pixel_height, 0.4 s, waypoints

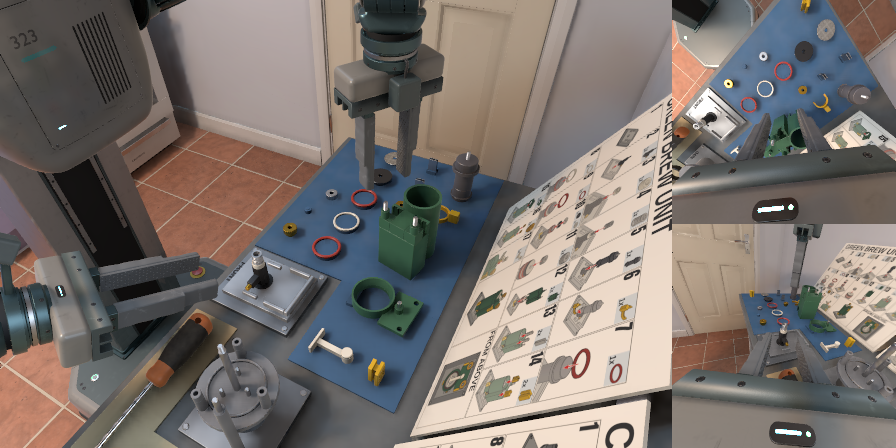R -195 452 378, 76 35 55, 58 0 -81, 46. L 52 415 529, 0 100 -1, 89 1 45, 50. Camera 538, -3 70 72, 100 4 0

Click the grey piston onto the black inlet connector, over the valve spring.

R197275086 L472134127500500499500
